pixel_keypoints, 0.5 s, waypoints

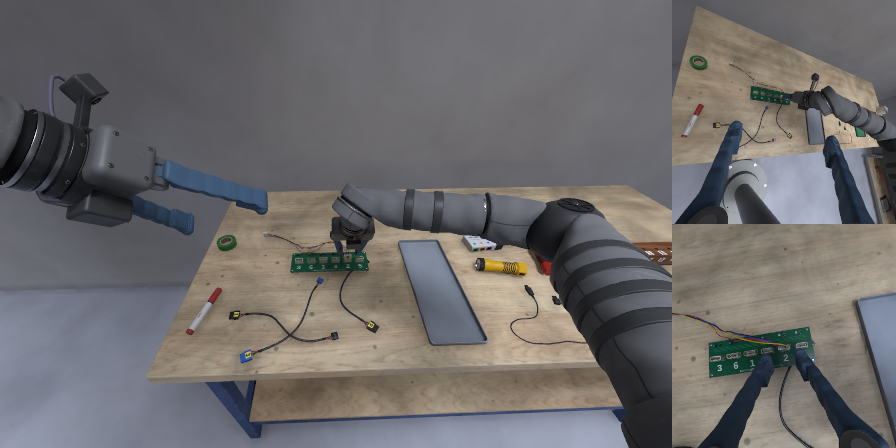R 38 70 743, -1 42 91, 100 -2 3, 34. L -163 -16 364, 41 22 88, 91 -21 -37, 124. Camera 618, 0 -78 -63

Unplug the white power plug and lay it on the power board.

R513521585502542573519541573 L287435500
